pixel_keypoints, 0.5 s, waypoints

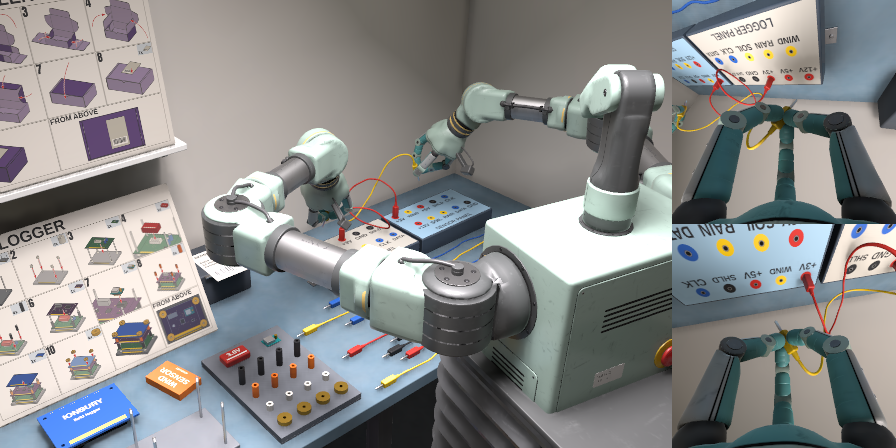R 194 -130 1768, -48 53 70, -88 -30 -37, 5, tips 0 -7 143, 12 5 144, -11 4 144. L -19 -23 1575, 3 43 90, -57 75 -34, 5, tips 0 8 141, 11 -3 143, -12 -3 143. Base. Camera 910, 0 -87 -49

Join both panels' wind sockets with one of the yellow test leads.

R613407517579447512573440514t500500499i483499492m514497493 L493490510497519515499506513t500500500i490502495m510502495 B500500500
